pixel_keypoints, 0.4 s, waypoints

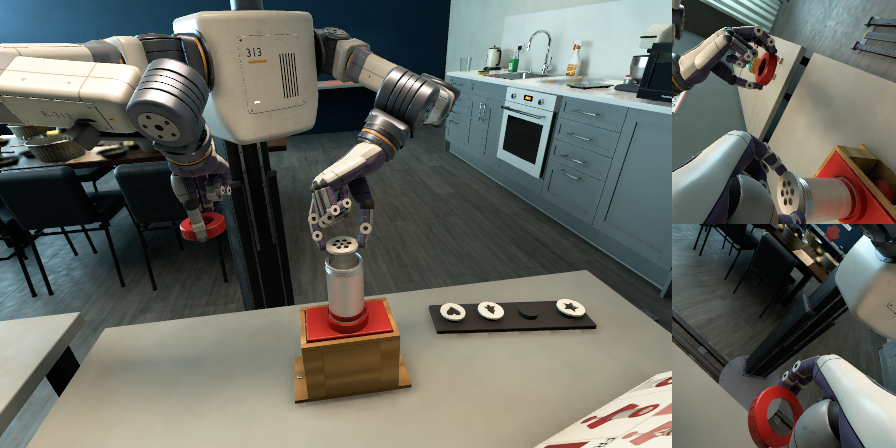R -216 -3 566, 6 89 45, -27 -42 87, 61, tips 15 8 124, 24 84 126, 7 84 125, -10 43 56, -22 41 51. L 9 24 513, 7 100 1, 100 -7 1, 26, tips 15 -19 125, 15 -76 125, 6 -45 63, -10 -43 56, -22 -42 51. Base. Camera 509, -6 -89 -46

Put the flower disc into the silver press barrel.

R348387499365509512367484489t501525497i498489499m501488497r500500500l501500500 L502407473518531473497533474t501493499i501507499m500500501r500501501l500500500 B500500500
